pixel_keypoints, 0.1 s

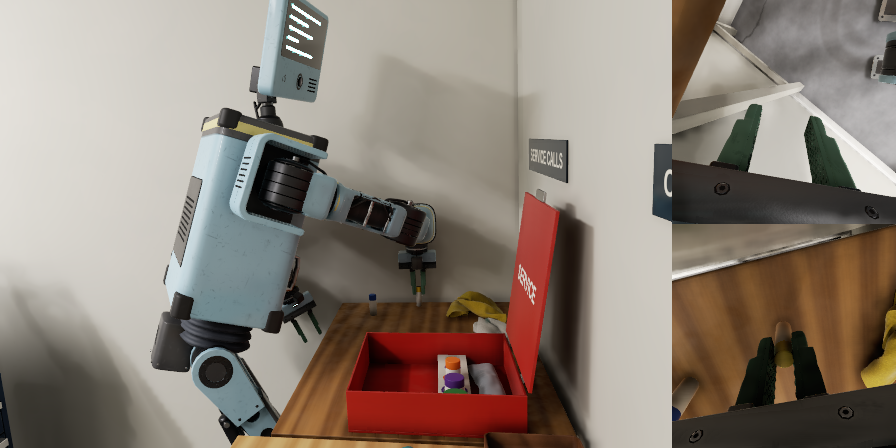R 253 202 1601, 7 98 17, 98 -4 -19, 15. L -75 338 1603, 47 88 7, -87 48 -13, 39. Base. Camera 1285, -6 -99 -16

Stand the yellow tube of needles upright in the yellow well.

R580530492577587492586587493 L456612500466670500483655500 B500500500
